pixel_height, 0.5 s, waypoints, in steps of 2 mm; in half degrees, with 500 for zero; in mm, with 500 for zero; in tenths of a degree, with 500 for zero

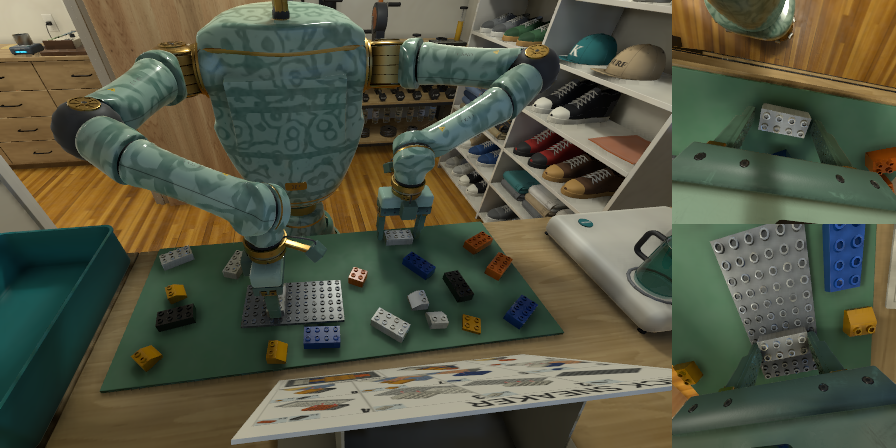R -112 490 361, 0 100 -1, 8 -1 -100, 62. L 151 496 547, 0 100 0, 100 0 8, 78. Base. Camera 1366, 0 65 76, 100 0 0

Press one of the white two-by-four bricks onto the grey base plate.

R275295438500500500490 L398233435500500500500 B500500500
